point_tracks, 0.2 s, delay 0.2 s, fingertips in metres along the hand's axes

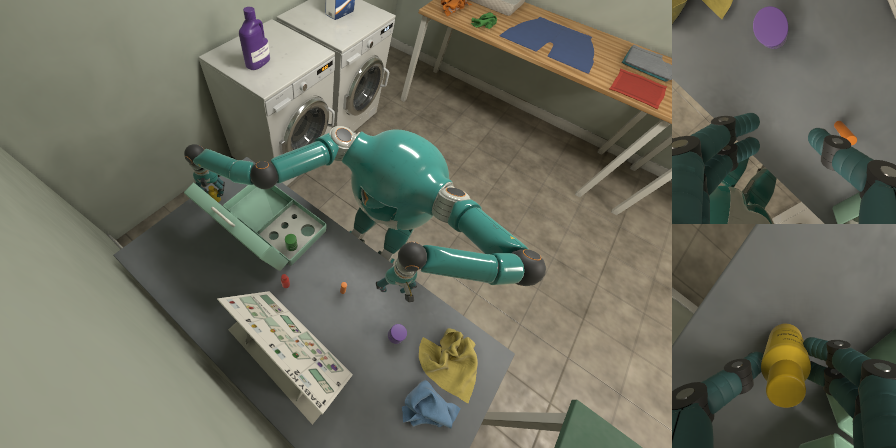R -528 -135 1346, -6 51 86, 99 -5 10, 30, tips 0 -24 145, 12 24 146, -12 23 146. L 182 202 992, -5 51 86, -99 10 -11, 41, tips 0 29 145, 12 -28 146, -12 -28 146. Base. Camera 1967, 5 -51 -86
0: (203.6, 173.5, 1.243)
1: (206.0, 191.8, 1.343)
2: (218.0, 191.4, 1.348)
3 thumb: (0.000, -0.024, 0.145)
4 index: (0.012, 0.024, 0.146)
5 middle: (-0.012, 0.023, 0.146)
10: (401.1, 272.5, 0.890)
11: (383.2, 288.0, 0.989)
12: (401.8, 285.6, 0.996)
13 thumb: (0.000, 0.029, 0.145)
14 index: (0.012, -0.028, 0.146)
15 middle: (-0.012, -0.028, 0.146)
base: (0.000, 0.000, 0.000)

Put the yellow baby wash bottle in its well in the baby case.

0: (200.6, 165.7, 1.200)
1: (205.2, 185.1, 1.301)
2: (213.8, 184.8, 1.304)
3 thumb: (0.000, -0.012, 0.142)
4 index: (0.012, 0.015, 0.144)
5 middle: (-0.012, 0.015, 0.144)
10: (401.3, 272.5, 0.890)
11: (383.3, 288.0, 0.989)
12: (402.0, 285.6, 0.996)
14 index: (0.012, -0.029, 0.147)
15 middle: (-0.012, -0.029, 0.147)
